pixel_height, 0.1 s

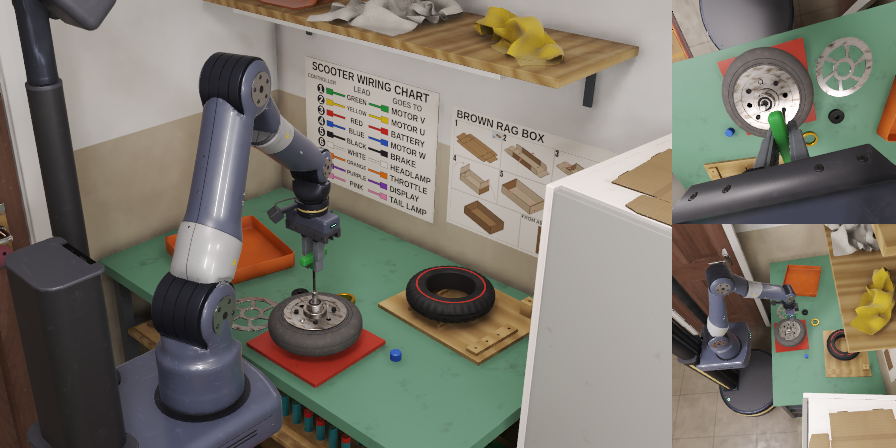R -54 880 1546, 0 100 0, -75 0 66, 15. Base. Camera 1060, 0 45 89, 100 1 0

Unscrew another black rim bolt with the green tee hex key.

R313263178500499500485 B500500500
